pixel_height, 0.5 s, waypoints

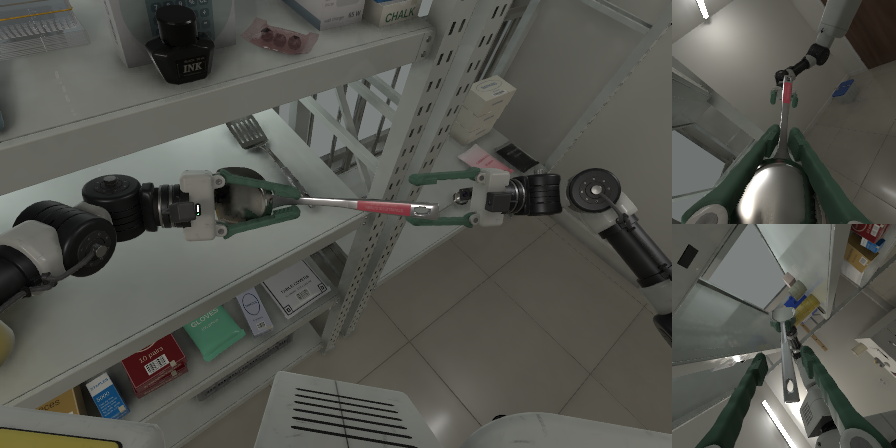R 217 482 443, -98 -2 -20, 10 81 -58, 52. L 3 482 409, 98 5 21, 8 81 -58, 13. Camera 699, 12 78 61, 99 -15 0

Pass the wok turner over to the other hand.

R333200221500500501500 L290202217500500500487
